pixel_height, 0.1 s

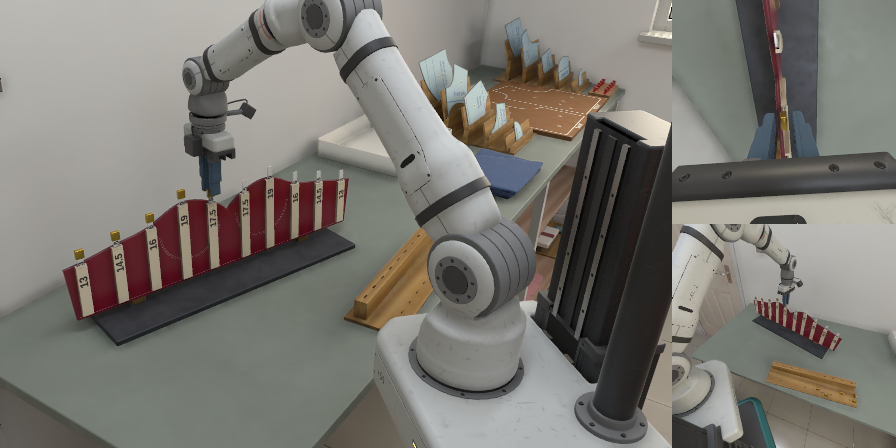R -227 546 1201, -1 100 0, 67 0 -74, 19. Base. Camera 768, 2 46 89, 100 -4 0

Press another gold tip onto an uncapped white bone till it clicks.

R215176243500499500505 B500500500
